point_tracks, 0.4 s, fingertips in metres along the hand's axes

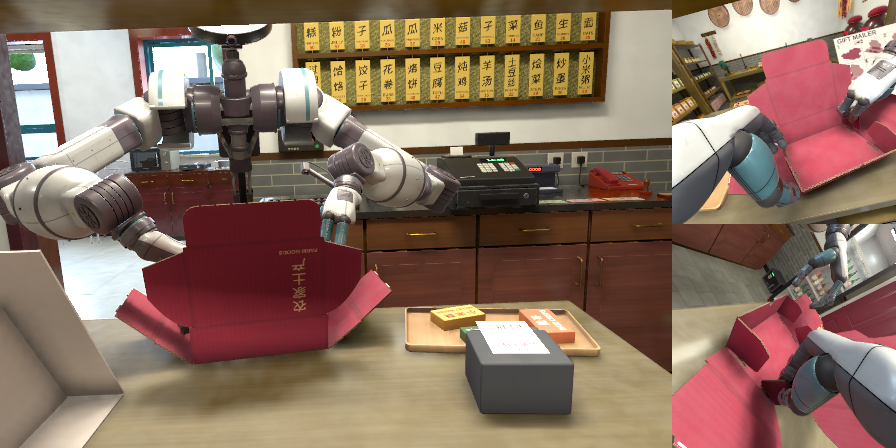R -251 174 859, 16 97 -16, 95 -10 30, 0, tips 16 47 152, 28 65 155, 6 64 152. L -30 79 996, -28 96 1, -15 -5 99, 66, tips 21 -16 153, 30 -101 155, 6 -102 155. Base. Camera 386, -4 -98 -19
0: (184.6, 254.6, 0.878)
1: (186.1, 322.8, 0.856)
2: (197.8, 320.9, 0.862)
3 thumb: (0.016, 0.047, 0.152)
4 index: (0.028, 0.065, 0.155)
5 middle: (0.006, 0.064, 0.152)
10: (336.6, 205.0, 0.995)
11: (317.8, 258.9, 1.038)
12: (322.8, 264.5, 0.954)
13 thumb: (0.021, -0.016, 0.153)
14 index: (0.030, -0.101, 0.155)
15 middle: (0.006, -0.102, 0.155)
base: (0.000, 0.000, 0.000)

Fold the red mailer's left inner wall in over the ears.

0: (185.6, 257.0, 0.879)
1: (187.0, 325.2, 0.857)
2: (199.0, 323.3, 0.864)
3 thumb: (0.023, 0.072, 0.142)
4 index: (0.029, 0.047, 0.147)
5 middle: (0.006, 0.057, 0.149)
10: (389.9, 211.2, 1.006)
11: (354.3, 257.9, 1.060)
12: (362.3, 262.6, 0.941)
13 thumb: (0.021, 0.003, 0.153)
14 index: (0.030, -0.119, 0.155)
15 middle: (0.006, -0.120, 0.155)
